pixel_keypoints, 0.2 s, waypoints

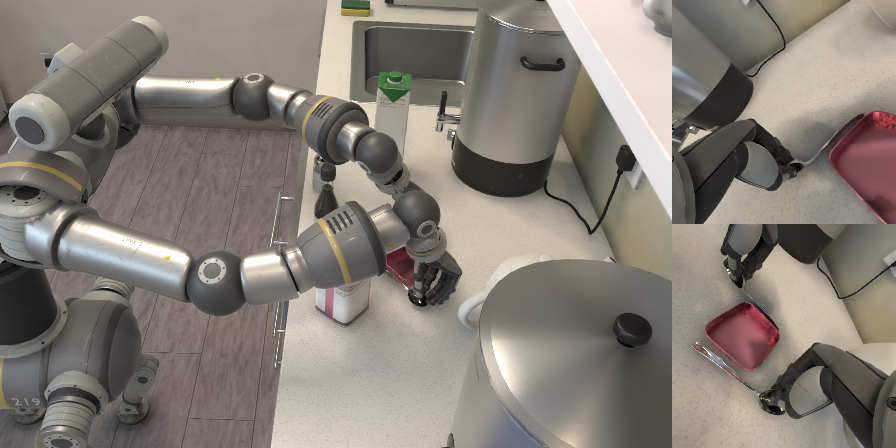R 154 120 1124, -21 86 46, 79 -13 59, 0, tips 13 31 104, 18 39 104, 4 39 103, -11 38 102, -24 40 92. L 141 9 1264, -12 81 57, -87 19 -45, 0, tips 13 -33 104, 18 -43 105, 3 -43 105, -10 -37 102, -23 -39 92. Camera 824, 4 -77 -64

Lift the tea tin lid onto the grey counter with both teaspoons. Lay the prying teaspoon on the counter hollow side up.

R610512503586601503594598503t503524489i497481488m500492495r500500500l500500500 L580429498564508498573506498t502475488i498521488m501514490r501501499l500500500
